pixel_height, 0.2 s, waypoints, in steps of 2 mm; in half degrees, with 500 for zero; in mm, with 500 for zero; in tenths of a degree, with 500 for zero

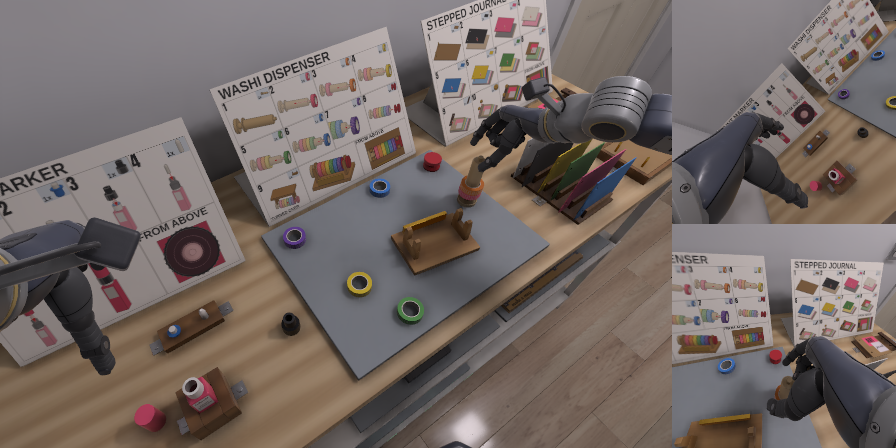R 259 500 571, -50 87 2, 3 0 100, 37, tips 15 11 124, 15 83 126, 6 43 72, -10 41 62, -22 40 56. L -237 336 175, 0 100 0, 33 0 -94, 96, tips 15 12 123, 21 -106 124, 4 -106 125, -13 -107 122, -28 -104 102. Base. Camera 1507, -3 78 63, 100 3 0

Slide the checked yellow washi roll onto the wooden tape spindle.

R442184493500500500501t500499500i500500500m500501503r500500503l501500502 L103304585 B500501500
